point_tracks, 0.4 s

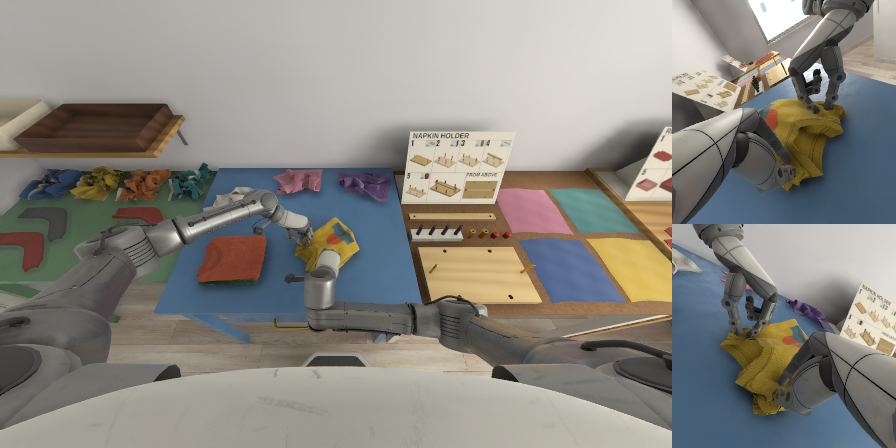R -42 154 780, -10 46 88, 31 -83 47, 0, tips 17 38 134, 17 62 135, 7 47 77, -11 44 68. L -121 72 842, 10 69 72, -99 9 5, 0, tips 16 -38 134, 18 -59 135, 7 -47 79, -11 -44 70. Base. Head 0 54. Camera 1529, 0 -58 -81
0: (325.0, 256.0, 0.674)
1: (321.8, 270.0, 0.776)
2: (323.8, 264.7, 0.785)
3: (0.017, 0.038, 0.134)
4: (0.017, 0.062, 0.135)
5: (0.007, 0.047, 0.077)
6: (-0.011, 0.044, 0.068)
10: (295.4, 219.9, 0.755)
11: (300.2, 242.4, 0.842)
12: (305.4, 241.9, 0.841)
13: (0.016, -0.038, 0.134)
14: (0.018, -0.059, 0.135)
15: (0.007, -0.047, 0.079)
16: (-0.011, -0.044, 0.070)
base: (0.000, 0.000, 0.000)
head: (0.001, 0.943)

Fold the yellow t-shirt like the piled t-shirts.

0: (325.6, 256.7, 0.674)
1: (322.2, 270.8, 0.775)
2: (324.2, 265.1, 0.785)
3: (0.017, 0.037, 0.134)
5: (0.007, 0.047, 0.079)
6: (-0.011, 0.043, 0.070)
10: (295.0, 220.4, 0.756)
11: (299.7, 242.8, 0.843)
12: (305.2, 242.3, 0.842)
13: (0.016, -0.037, 0.134)
14: (0.018, -0.060, 0.135)
